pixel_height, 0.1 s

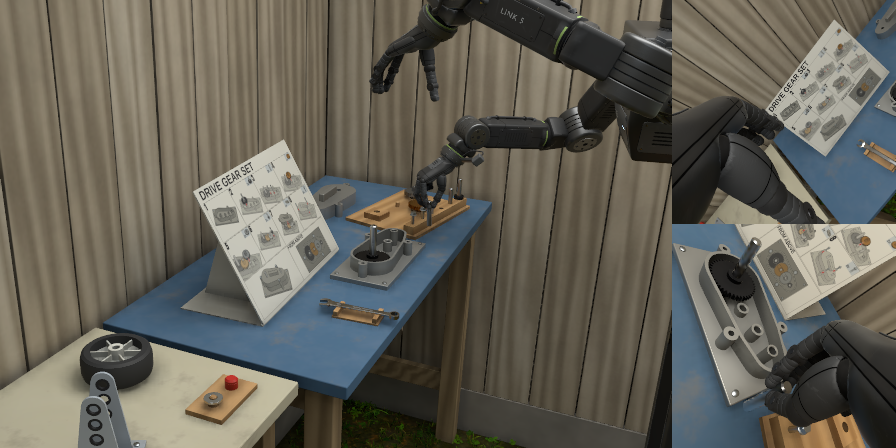R 247 668 1839, 0 100 0, -98 0 -18, 3, tips 13 31 103, 20 44 105, 5 49 105, -8 35 47, -18 34 43. L 128 278 1315, 0 100 0, 79 0 -61, 81, tips 13 10 103, 18 -89 104, 3 -90 105, -11 -90 102, -24 -88 86. Base. Camera 782, 1 37 93, 100 -2 0

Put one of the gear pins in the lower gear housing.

R410208117500500500497t501508498i499496498m500494497r500500501l501499501 L408090504500500500500
